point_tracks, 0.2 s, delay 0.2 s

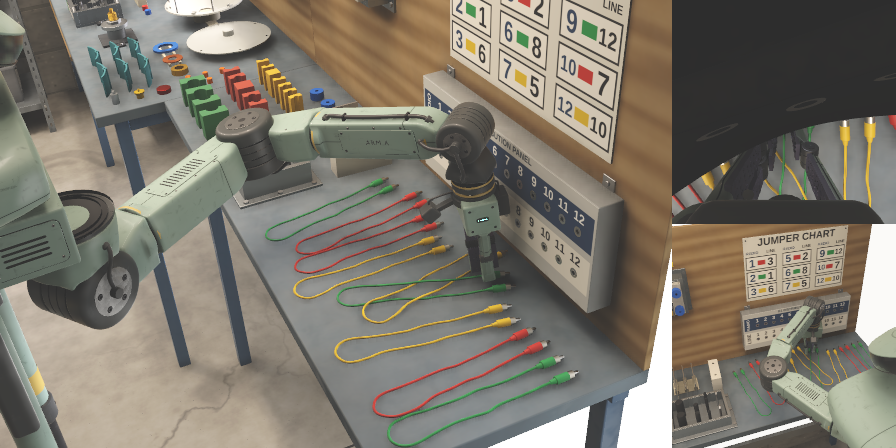R 238 66 1293, 22 80 56, 8 56 -82, 18. Base. Camera 829, -9 -82 -56
0: (475.4, 203.5, 1.225)
1: (482.0, 257.4, 1.309)
2: (487.5, 271.8, 1.277)
base: (0.000, 0.000, 0.000)

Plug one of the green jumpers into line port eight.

0: (475.5, 208.9, 1.231)
1: (482.0, 262.2, 1.314)
2: (487.6, 276.5, 1.283)
